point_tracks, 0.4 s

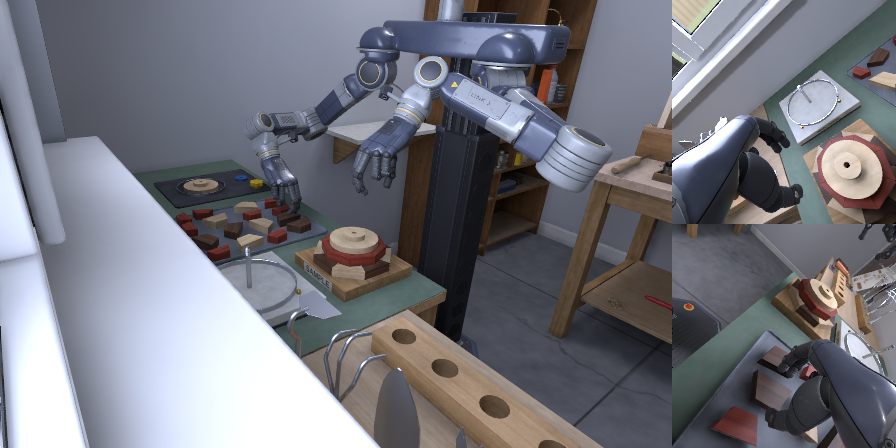R -142 -51 1236, -4 91 42, 65 35 -68, 50, tips 15 14 124, 23 79 125, 6 80 125, -10 40 66, -21 39 60. L 80 -80 895, -4 91 42, 81 -22 54, 52, tips 15 -14 124, 24 -80 125, 7 -80 125, -10 -40 66, -22 -39 60. Base. Camera 533, 4 -91 -42
0: (284.7, 164.3, 1.185)
1: (278.1, 201.1, 1.260)
2: (292.2, 208.9, 1.212)
3: (0.015, 0.014, 0.124)
4: (0.023, 0.079, 0.125)
5: (0.006, 0.080, 0.125)
6: (-0.010, 0.040, 0.066)
7: (-0.021, 0.039, 0.060)
10: (378.8, 125.8, 0.845)
11: (386.9, 181.1, 0.915)
12: (360.5, 187.0, 0.876)
13: (0.015, -0.014, 0.124)
14: (0.024, -0.080, 0.125)
15: (0.007, -0.080, 0.125)
16: (-0.010, -0.040, 0.066)
17: (-0.022, -0.039, 0.060)
base: (0.000, 0.000, 0.000)

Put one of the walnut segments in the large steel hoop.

0: (284.4, 172.1, 1.192)
1: (277.8, 208.3, 1.267)
2: (291.9, 216.3, 1.219)
10: (378.9, 125.8, 0.845)
11: (387.0, 181.1, 0.915)
12: (360.6, 186.9, 0.876)
16: (-0.010, -0.041, 0.066)
17: (-0.021, -0.039, 0.060)
